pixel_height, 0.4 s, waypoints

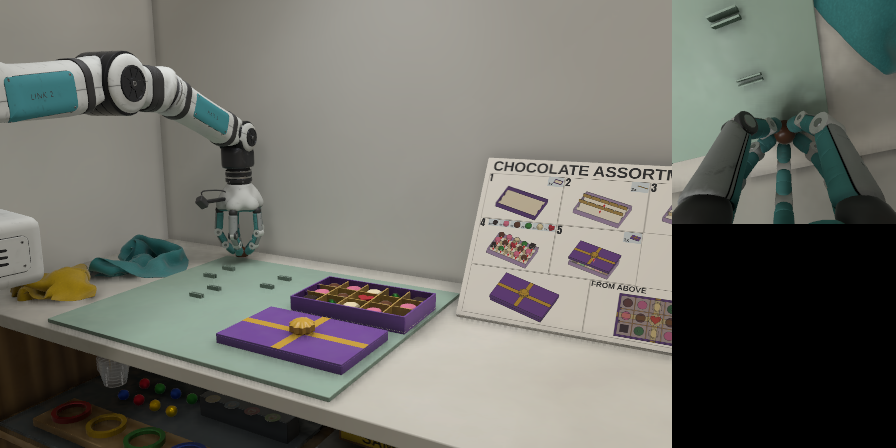R -220 360 1409, 0 100 0, 20 0 98, 21, tips 0 -19 146, 19 -6 147, 11 16 146, -11 14 147, -17 -5 147. Base. Camera 401, 0 21 98, 100 1 0

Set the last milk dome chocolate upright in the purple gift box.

R248235074500500500485t500507496i489504495m494492495r506491494l512504494 B500500500
